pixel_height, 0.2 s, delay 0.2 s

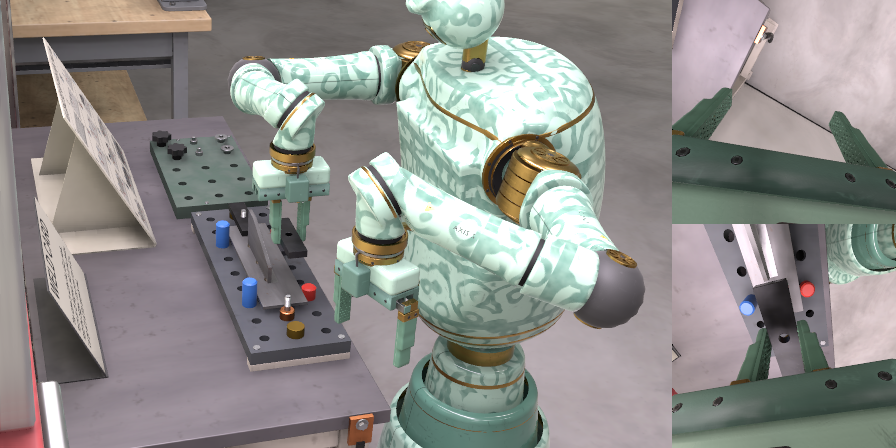R -23 799 1471, 0 100 1, 95 0 30, 30. L 96 770 1156, 1 100 0, 62 0 -79, 110. Base. Camera 965, 3 47 88, 100 -6 0

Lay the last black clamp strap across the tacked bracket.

R287232167500500500470 L370333196500500500500 B501539500
